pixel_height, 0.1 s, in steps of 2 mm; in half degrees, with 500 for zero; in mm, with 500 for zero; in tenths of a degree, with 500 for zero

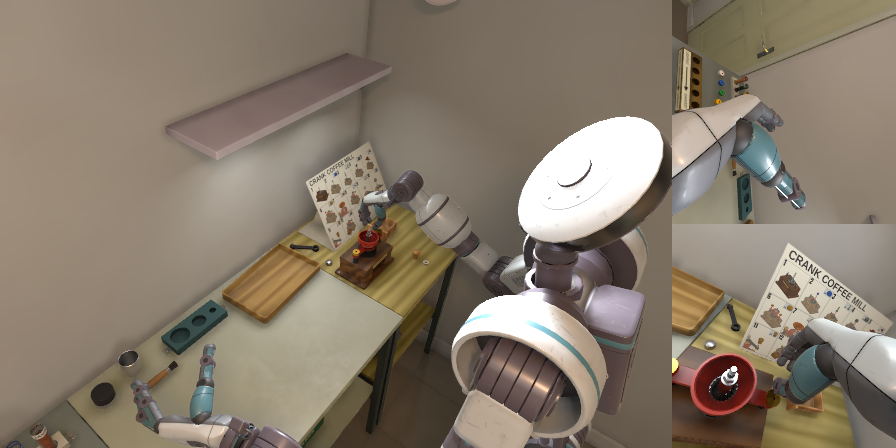R 183 1062 1321, 0 100 0, -68 0 74, 24, tips 26 41 152, 34 85 155, 9 85 154. L -267 750 475, -40 -11 91, 87 -36 34, 119, tips 21 14 152, 30 -130 154, 6 -130 154. Base. Camera 2001, 3 63 78, 100 -4 0

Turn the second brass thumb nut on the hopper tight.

R376222469500500500508t492491501i500500500m500500500 L175370626 B500500500
